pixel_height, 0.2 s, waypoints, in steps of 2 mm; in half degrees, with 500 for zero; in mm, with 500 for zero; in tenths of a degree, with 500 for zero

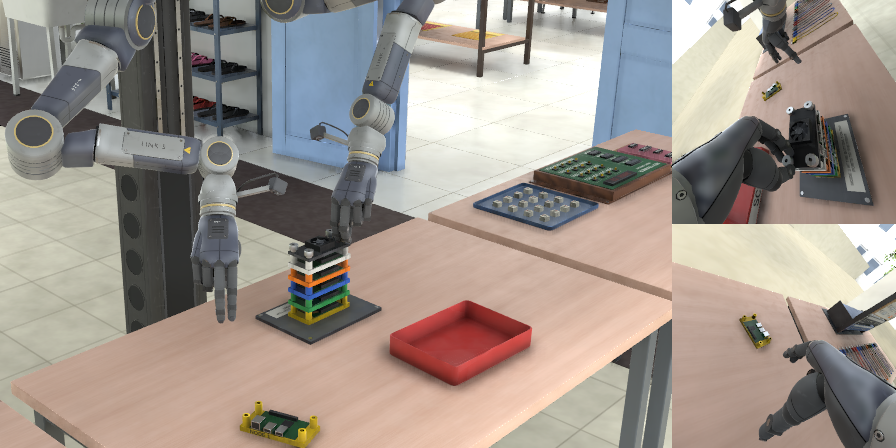R -172 739 1523, 0 100 0, 6 0 -100, 96, tips 15 -12 123, 24 105 124, 6 106 125, -10 40 66, -22 39 60. L 27 725 1780, -1 100 0, 30 0 95, 8, tips 15 -34 124, 24 -57 125, 6 -58 125, -10 -43 56, -22 -42 51. Base. Camera 1686, 0 37 93, 100 -1 0

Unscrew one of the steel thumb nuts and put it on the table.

R227297474t500500500i500500500m499500500r500500501l500500500 L344234480499489499492t502487496i498506498m500506497r500500500l500500500 B500500500
